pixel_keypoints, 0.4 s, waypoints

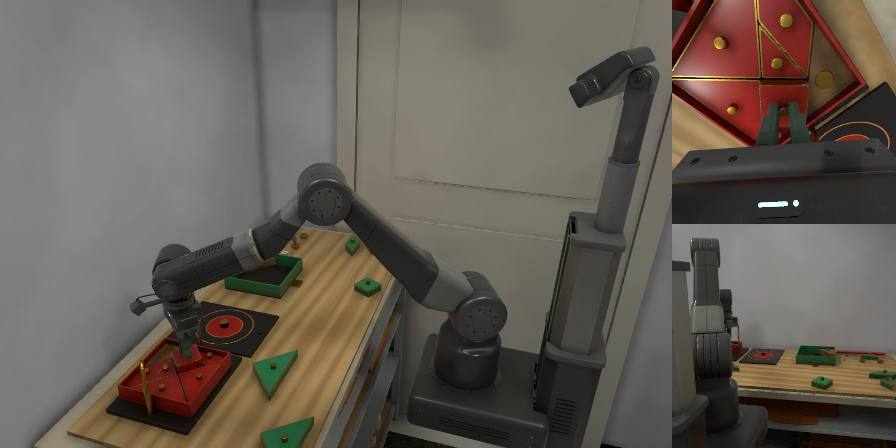R -347 289 1276, 0 90 44, -54 -37 75, 11. Base. Camera 896, 0 -90 -43

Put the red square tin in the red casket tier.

R344626504352694507349687500 B500500500
